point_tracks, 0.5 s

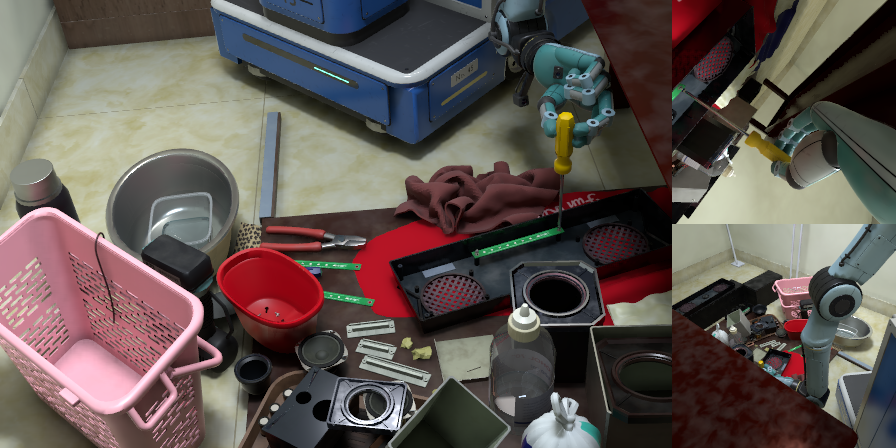R 328 -134 1299, -37 63 -69, 93 20 -32, 16, tips 18 39 148, 28 74 149, 8 73 149, -12 52 66, -26 49 61. Camera 1002, -10 -75 -65
0: (580.9, 85.1, 1.382)
1: (552.5, 127.0, 1.305)
2: (578.3, 131.2, 1.294)
3: (0.018, 0.039, 0.148)
4: (0.028, 0.074, 0.149)
5: (0.008, 0.073, 0.149)
6: (-0.012, 0.052, 0.066)
7: (-0.026, 0.049, 0.061)

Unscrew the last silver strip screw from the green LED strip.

0: (583.0, 86.1, 1.383)
1: (559.0, 128.8, 1.304)
2: (574.2, 131.4, 1.297)
3: (0.023, 0.071, 0.135)
4: (0.025, 0.056, 0.143)
5: (0.007, 0.060, 0.144)
7: (-0.025, 0.049, 0.062)
